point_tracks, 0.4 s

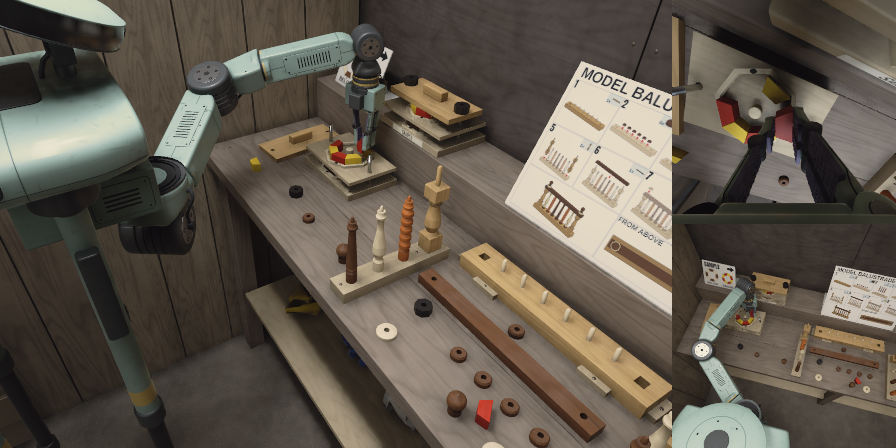R 70 -215 1337, 0 80 60, 80 36 -47, 20. Base. Camera 763, 0 -79 -61
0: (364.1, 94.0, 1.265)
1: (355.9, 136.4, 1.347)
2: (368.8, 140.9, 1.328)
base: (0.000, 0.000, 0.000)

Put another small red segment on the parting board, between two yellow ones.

0: (365.2, 94.1, 1.266)
1: (360.3, 137.3, 1.344)
2: (366.8, 139.6, 1.334)
